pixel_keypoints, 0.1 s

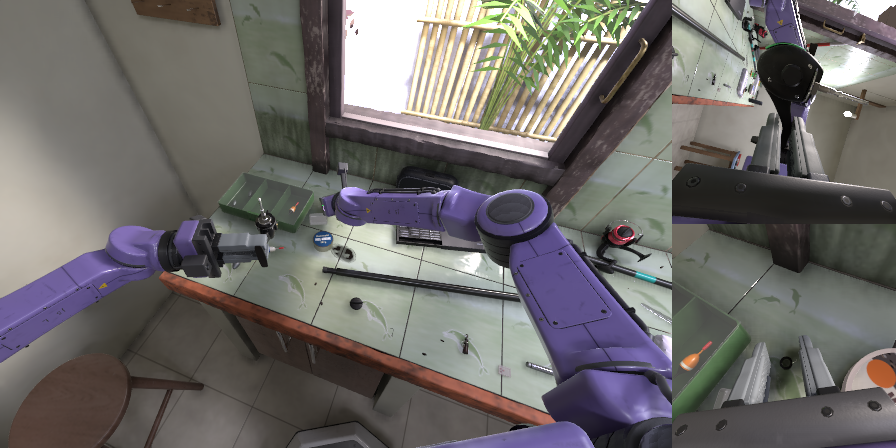R -16 -70 881, -28 -14 95, 93 -28 23, 34. L -128 39 510, 100 -4 4, 0 -73 -68, 14. Base. Head -9 50. Camera 658, 0 -64 -77

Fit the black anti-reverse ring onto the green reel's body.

R506469500 L352538500423527509425539490 B500500500
